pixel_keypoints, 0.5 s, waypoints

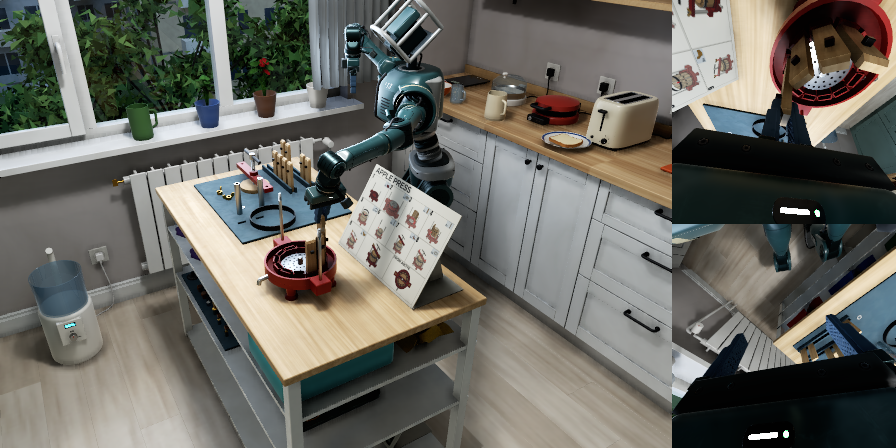R 70 -572 2320, 1 87 49, 1 49 -87, 110. L -46 -18 1667, -16 68 72, -87 25 -43, 11. Base. Camera 1000, -1 -87 -49

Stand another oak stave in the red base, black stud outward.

R516250500 L490455505481498507486496504
